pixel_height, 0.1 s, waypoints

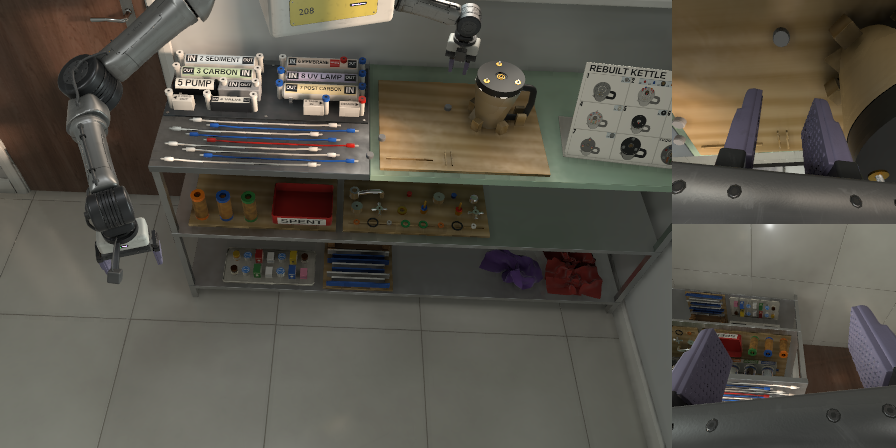R -401 1091 708, 0 100 0, -97 0 -26, 94. L 421 1263 1565, 0 100 0, 96 0 -29, 34. Base. Camera 1456, 2 80 59, 100 -2 0

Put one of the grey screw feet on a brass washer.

R132258365500500500500 L453084118500502500500 B500500500
